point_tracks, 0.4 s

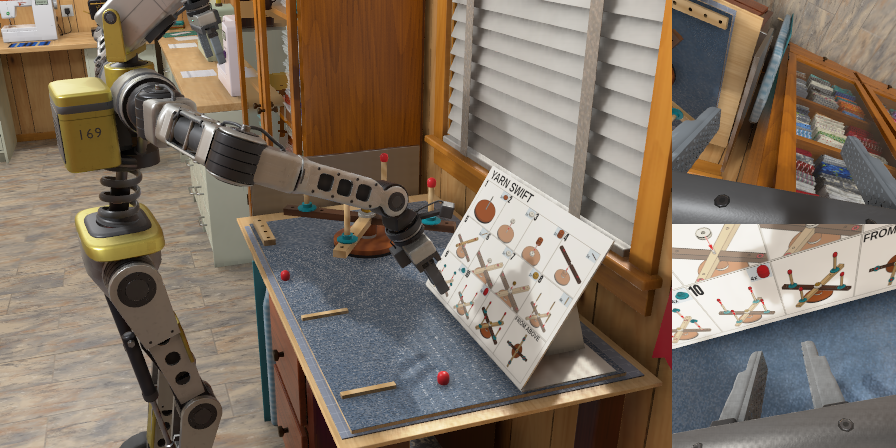R 195 111 1406, 50 75 44, 24 37 -90, 33. L -326 -452 1981, 26 84 47, -43 -34 84, 110. Base. Camera 778, -2 -92 -39
0: (408.3, 234.4, 1.353)
1: (432.0, 274.9, 1.430)
2: (442.1, 287.1, 1.382)
10: (198.3, 11.1, 1.924)
11: (206.9, 51.3, 2.035)
12: (220.9, 58.5, 1.927)
base: (0.000, 0.000, 0.000)

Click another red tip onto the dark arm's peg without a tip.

0: (408.6, 268.9, 1.280)
1: (435.7, 309.8, 1.353)
2: (445.2, 324.1, 1.305)
